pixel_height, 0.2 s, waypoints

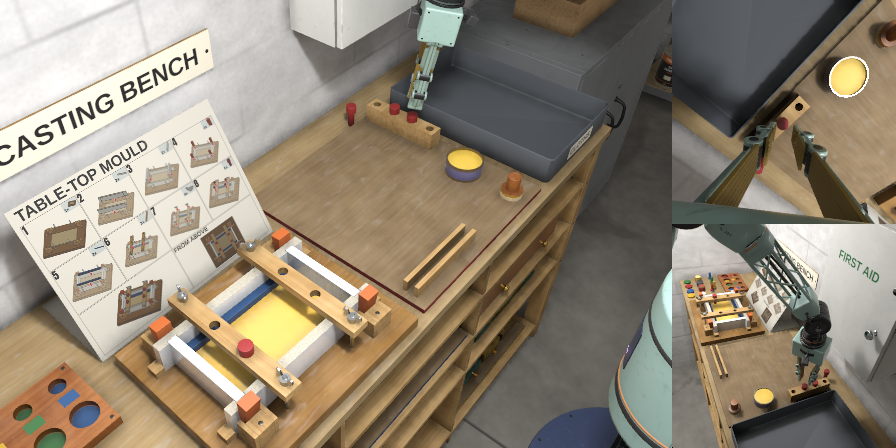R 185 864 1320, -16 99 0, -7 -1 -100, 32. Camera 996, 0 70 72, 100 0 0

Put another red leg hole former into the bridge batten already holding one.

R415098118502500499500
